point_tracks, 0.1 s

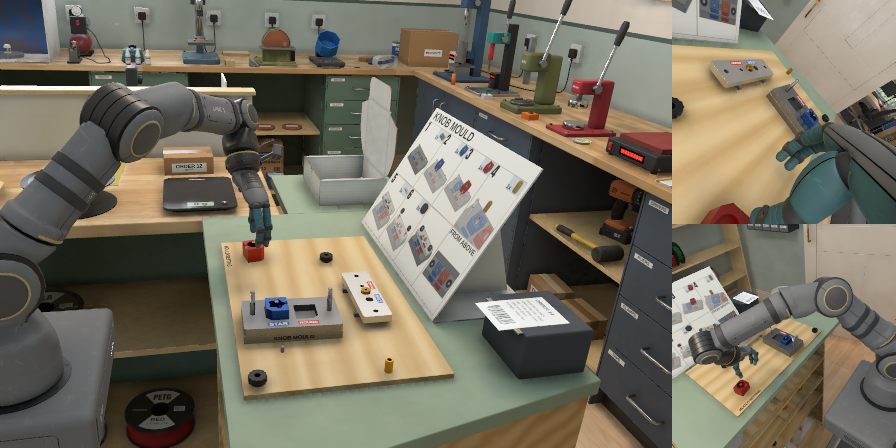R -143 18 1118, -5 92 39, 36 38 -85, 50, tips 13 8 105, 20 71 106, 5 71 106. Base. Camera 1398, 5 -92 -39
0: (256.8, 170.3, 1.071)
1: (251.9, 225.5, 1.148)
2: (261.7, 240.8, 1.088)
3: (0.013, 0.008, 0.105)
4: (0.020, 0.071, 0.106)
5: (0.005, 0.071, 0.106)
base: (0.000, 0.000, 0.000)

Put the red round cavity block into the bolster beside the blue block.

0: (253.3, 169.9, 1.112)
1: (248.3, 223.0, 1.189)
2: (258.8, 237.7, 1.130)
4: (0.020, 0.071, 0.105)
5: (0.005, 0.072, 0.106)
